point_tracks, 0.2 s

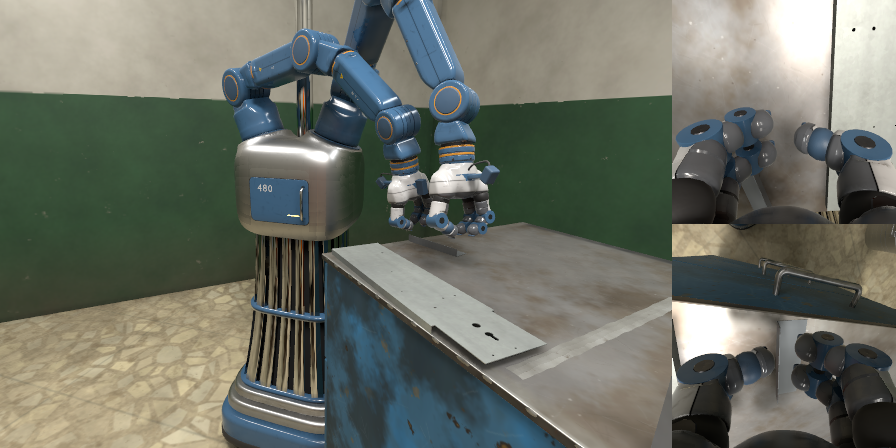R 175 -4 820, 22 92 32, 79 -36 50, 14, tips 0 -19 108, 15 18 109, -15 17 109. L 219 10 646, 6 100 7, -92 8 -39, 14, tips 0 19 108, 15 -17 109, -15 -17 109. Camera 257, 1 -97 -26
0: (404.2, 169.3, 0.782)
1: (407.5, 223.7, 0.812)
2: (417.8, 218.4, 0.829)
3: (0.000, -0.019, 0.108)
4: (0.015, 0.018, 0.109)
5: (-0.015, 0.017, 0.109)
10: (455.8, 160.2, 0.638)
11: (450.8, 229.4, 0.640)
12: (466.0, 227.6, 0.653)
13: (0.000, 0.019, 0.108)
14: (0.015, -0.017, 0.109)
15: (-0.015, -0.017, 0.109)

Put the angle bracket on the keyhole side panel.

0: (404.9, 169.4, 0.786)
1: (408.6, 223.5, 0.816)
2: (418.6, 218.1, 0.832)
4: (0.015, 0.018, 0.110)
5: (-0.015, 0.017, 0.110)
10: (455.6, 160.2, 0.638)
11: (450.5, 229.3, 0.640)
12: (466.1, 227.5, 0.653)
14: (0.015, -0.018, 0.109)
